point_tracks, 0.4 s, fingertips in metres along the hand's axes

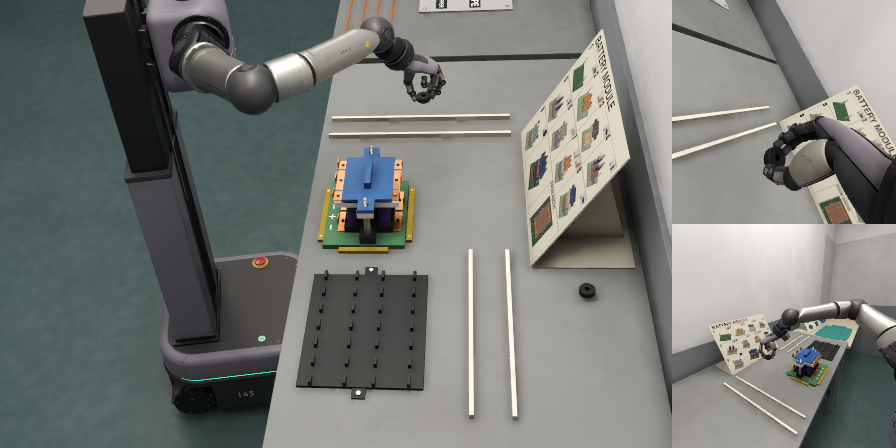R 183 -272 1926, 9 74 67, 95 -28 17, 22, tips 13 21 104, 20 55 105, 5 56 105, -8 36 47. Base. Camera 1263, -9 -74 -67
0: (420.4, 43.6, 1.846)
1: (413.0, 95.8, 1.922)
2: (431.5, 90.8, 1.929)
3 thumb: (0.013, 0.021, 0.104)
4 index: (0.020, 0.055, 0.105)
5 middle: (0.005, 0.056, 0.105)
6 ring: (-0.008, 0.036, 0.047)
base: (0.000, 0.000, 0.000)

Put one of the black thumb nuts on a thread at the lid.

0: (420.0, 43.1, 1.846)
1: (415.8, 94.5, 1.924)
2: (427.8, 91.2, 1.928)
3 thumb: (0.014, 0.032, 0.102)
4 index: (0.019, 0.049, 0.103)
5 middle: (0.005, 0.051, 0.103)
6 ring: (-0.008, 0.035, 0.047)
base: (-0.055, 0.013, -0.162)
